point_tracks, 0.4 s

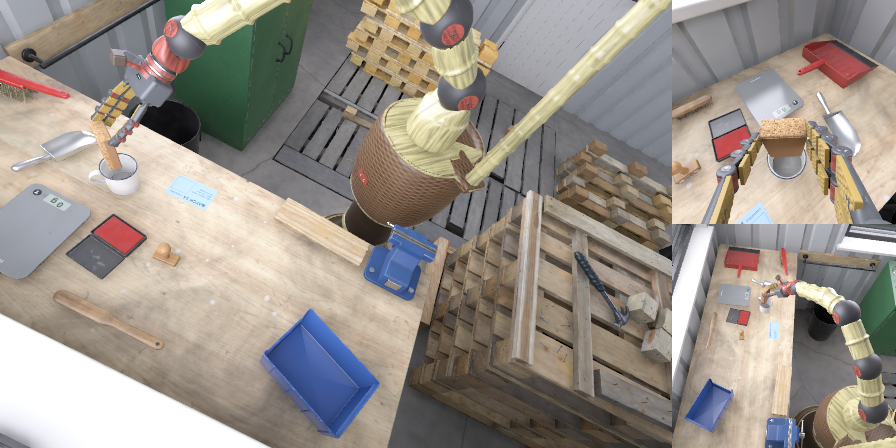R -524 -223 805, -75 61 27, -54 -79 28, 61. Camera 927, 28 -48 -83
0: (140.4, 90.3, 0.772)
1: (116.2, 139.7, 0.794)
2: (103.6, 114.8, 0.816)

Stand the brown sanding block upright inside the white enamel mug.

0: (143.9, 93.4, 0.784)
1: (119.0, 140.2, 0.807)
2: (108.3, 119.0, 0.826)
